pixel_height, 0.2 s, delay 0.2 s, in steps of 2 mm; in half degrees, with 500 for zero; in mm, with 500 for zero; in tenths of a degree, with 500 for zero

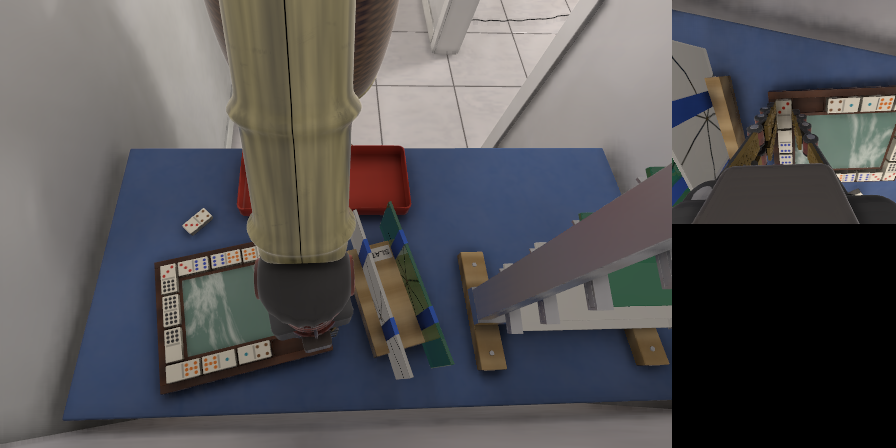R -15 573 83, 0 100 0, -97 0 -24, 24. Base. Camera 1374, 3 91 41, 100 -4 0

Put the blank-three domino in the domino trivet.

R312326400500500500510 B500500500
